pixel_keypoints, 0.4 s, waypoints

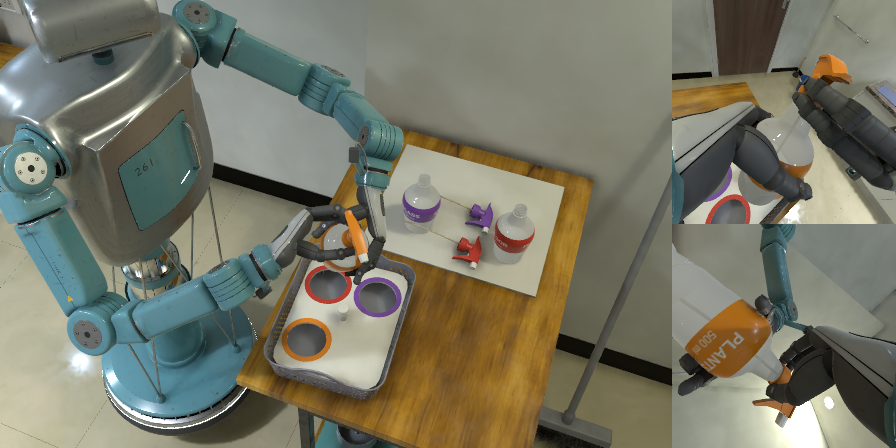R 27 22 1237, 99 11 -1, 11 -98 17, 25, tips 15 24 125, 21 65 125, 4 63 126. L 3 56 1314, -74 67 9, -66 -74 9, 86, tips 14 6 123, 20 -106 124, 4 -84 127. Base. Camera 2151, 0 -64 -77

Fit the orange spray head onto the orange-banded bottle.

R448485507511528502517503501t502513497i500490497m500498499 L550478497486517497516570499t500480502i500516504m500509498 B500500500
